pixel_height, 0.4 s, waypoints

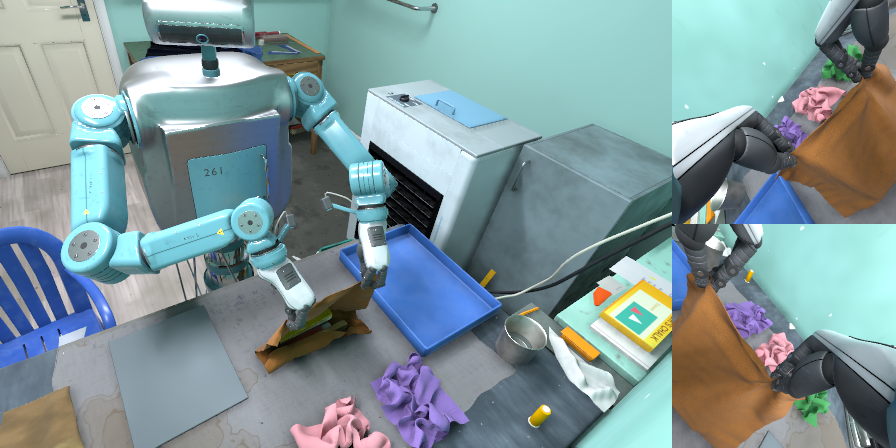R -23 626 457, -1 100 1, 71 2 -71, 0, tips 14 40 125, 22 49 125, 2 47 125. L 122 610 550, 0 100 2, -32 -2 95, 0, tips 14 -40 125, 22 -50 126, 4 -48 125. Base. Camera 814, 6 64 77, 100 -9 0

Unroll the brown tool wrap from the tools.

R308354143514500514500t504528487i496481491m502492495 L380317154519500506500t504471487i497520490m501509495 B500500500
